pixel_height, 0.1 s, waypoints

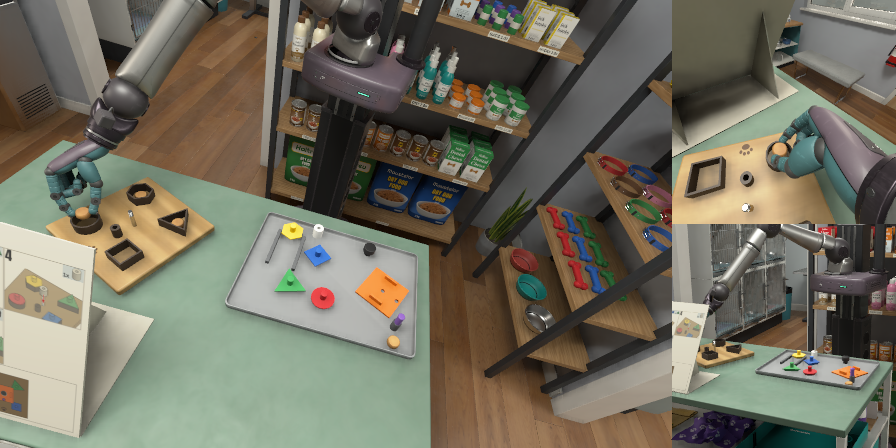R -396 564 473, 19 85 -49, -93 0 -37, 11, tips 16 27 125, 16 63 126, 6 44 68, -10 41 60, -21 40 54. Base. Camera 633, 15 72 68, 98 -21 0

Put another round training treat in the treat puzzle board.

R080208067500500500489t501507499i501494498m500500500r501499500l501500500 B500501500
